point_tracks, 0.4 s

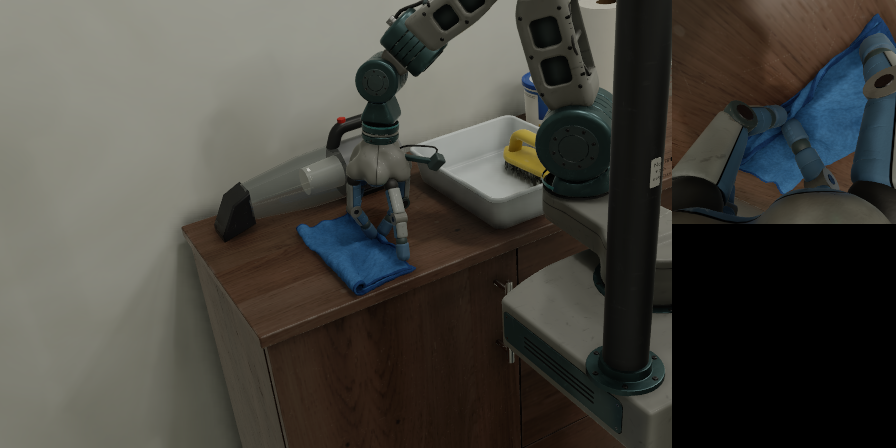R 70 5 1354, 0 90 44, -92 16 -34, 1, tips 0 -9 158, 97 0 156, 0 10 159, -97 0 156. Camera 694, -13 -87 -48
0: (378.4, 160.3, 1.301)
1: (381.9, 225.2, 1.357)
2: (371.0, 227.2, 1.350)
3: (0.000, -0.009, 0.158)
4: (0.097, 0.000, 0.156)
5: (0.000, 0.010, 0.159)
6: (-0.097, 0.000, 0.156)

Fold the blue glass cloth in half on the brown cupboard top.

0: (376.4, 160.4, 1.303)
1: (384.4, 223.7, 1.362)
2: (373.8, 226.4, 1.356)
3: (0.000, -0.005, 0.154)
4: (0.104, 0.000, 0.153)
5: (0.000, 0.000, 0.152)
6: (-0.104, 0.000, 0.152)
